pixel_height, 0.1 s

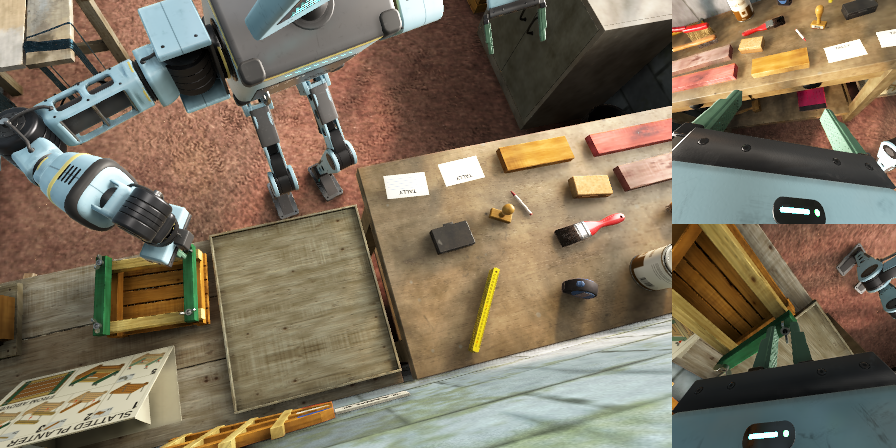R -305 831 230, -2 100 0, 25 0 97, 18. L 484 781 765, 26 58 -78, -92 39 -2, 110. Base. Camera 964, 3 94 33, 100 -3 0

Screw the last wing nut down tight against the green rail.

R183248124500500500500 B500500500
